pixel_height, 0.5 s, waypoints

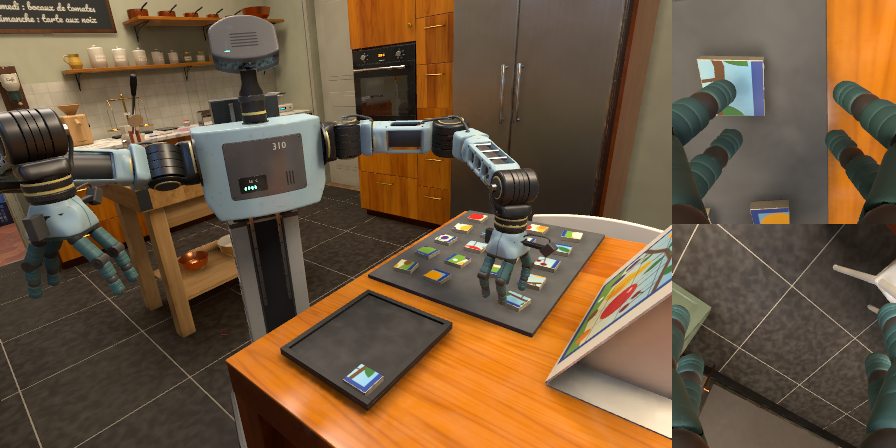R -407 265 526, 0 100 1, 100 0 -7, 112, tips 19 -66 131, 19 66 131, -19 66 131, -19 -66 131. L 316 457 726, -2 100 -2, -78 -3 -62, 59, tips 19 38 131, 19 -37 131, -19 -37 131, -19 37 131. Base. Camera 526, -3 36 93, 100 9 0

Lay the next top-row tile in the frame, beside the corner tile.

R083281261i500500500m500500500r500500500 L516284061502503497501t500500500i500500500m500500500r500501500 B500500500
